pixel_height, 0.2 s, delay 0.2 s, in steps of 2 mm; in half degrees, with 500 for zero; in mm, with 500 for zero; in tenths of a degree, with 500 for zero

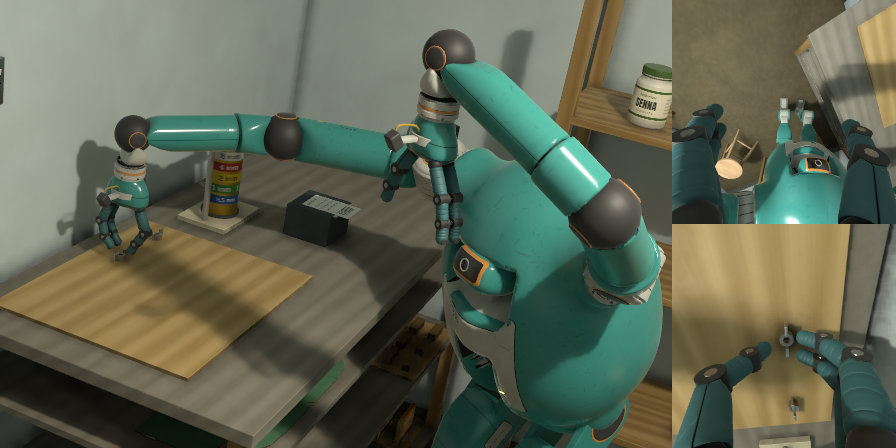R -285 929 1957, -1 100 2, -89 -2 46, 26, tips 0 -22 145, 12 22 146, -12 21 146. L 207 570 1443, 0 100 0, -54 0 84, 126, tips 0 75 145, 12 -74 147, -12 -74 147. Base. Camera 1774, 6 39 92, 99 -15 0

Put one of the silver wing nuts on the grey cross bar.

R121251413500500500494t500504499i500496499m500496499 L416211602
